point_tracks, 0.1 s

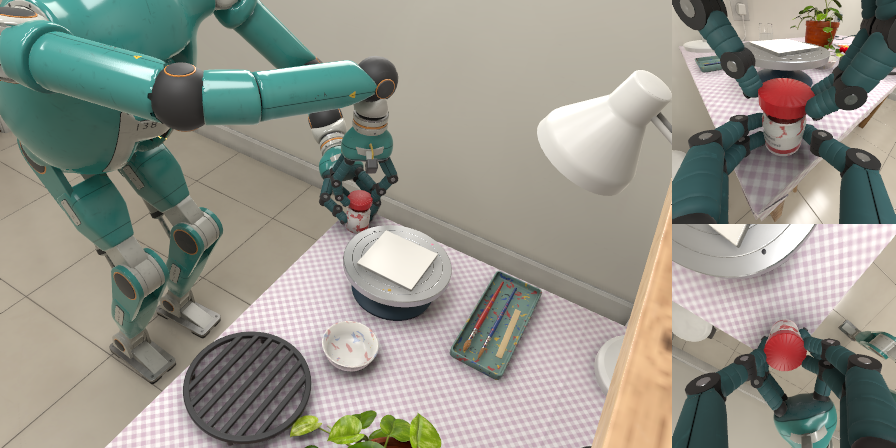R 47 -54 1048, -7 75 66, -99 2 -12, 38, tips 0 -27 144, 12 28 146, -12 26 146. L 39 -18 1085, 26 87 -43, -95 15 -27, 36, tips 0 26 145, 12 -27 146, -12 -26 146. Camera 717, 7 -75 -65
0: (366.8, 139.4, 0.969)
1: (375.2, 194.0, 1.052)
2: (344.7, 194.2, 1.045)
3: (0.000, -0.027, 0.144)
4: (0.012, 0.028, 0.146)
5: (-0.012, 0.026, 0.146)
10: (338.9, 162.4, 1.137)
11: (341.5, 215.5, 1.078)
12: (368.7, 211.4, 1.093)
13: (0.000, 0.026, 0.145)
14: (0.012, -0.027, 0.146)
15: (-0.012, -0.026, 0.146)

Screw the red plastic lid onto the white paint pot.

0: (365.6, 146.0, 0.977)
1: (370.2, 199.7, 1.059)
2: (347.7, 199.9, 1.054)
3: (0.000, 0.000, 0.134)
4: (0.012, 0.005, 0.138)
5: (-0.012, 0.005, 0.139)
10: (338.9, 162.5, 1.137)
11: (345.2, 215.0, 1.080)
12: (365.1, 211.9, 1.091)
13: (0.000, -0.001, 0.133)
14: (0.012, -0.003, 0.138)
15: (-0.012, -0.004, 0.139)
